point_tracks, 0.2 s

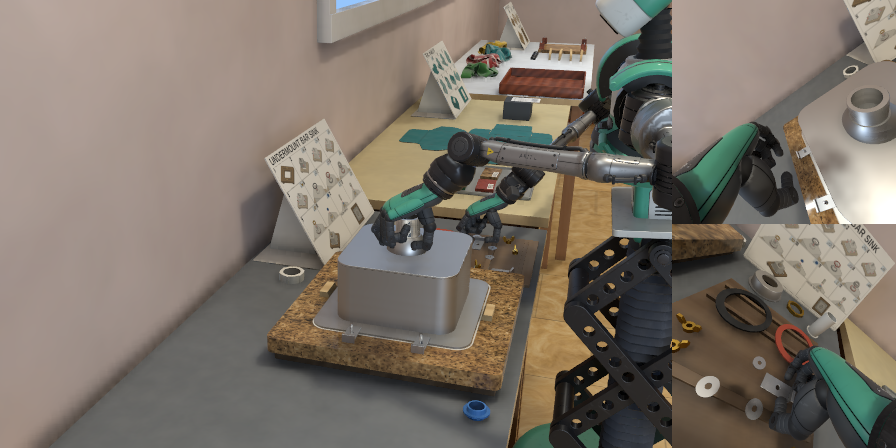R 362 48 1943, 0 94 35, -93 -13 34, 15, tips 18 26 106, 17 68 108, 6 43 75, -10 40 66, -22 39 60. L 117 48 1336, 0 93 36, 97 9 -21, 13, tips 17 -27 106, 17 -67 107, 7 -43 74, -9 -40 66, -21 -39 60. Base. Camera 1513, 0 -93 -36
0: (480.8, 196.9, 1.901)
1: (484.5, 242.7, 1.937)
2: (470.9, 240.9, 1.949)
3: (0.018, 0.026, 0.106)
4: (0.017, 0.068, 0.108)
5: (0.006, 0.043, 0.075)
6: (-0.010, 0.040, 0.066)
7: (-0.022, 0.039, 0.060)
10: (404.6, 185.0, 1.293)
11: (411.5, 251.3, 1.333)
12: (392.7, 249.5, 1.340)
13: (0.017, -0.027, 0.106)
14: (0.017, -0.067, 0.107)
15: (0.007, -0.043, 0.074)
16: (-0.009, -0.040, 0.066)
17: (-0.021, -0.039, 0.060)
base: (0.000, 0.000, 0.000)

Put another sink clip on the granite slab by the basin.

0: (480.6, 201.2, 1.905)
1: (484.2, 246.9, 1.941)
2: (470.5, 245.0, 1.953)
3: (0.017, 0.026, 0.106)
5: (0.006, 0.043, 0.074)
6: (-0.010, 0.040, 0.065)
7: (-0.021, 0.039, 0.059)
10: (404.7, 184.9, 1.293)
11: (411.6, 251.2, 1.333)
12: (392.8, 249.4, 1.340)
13: (0.017, -0.027, 0.107)
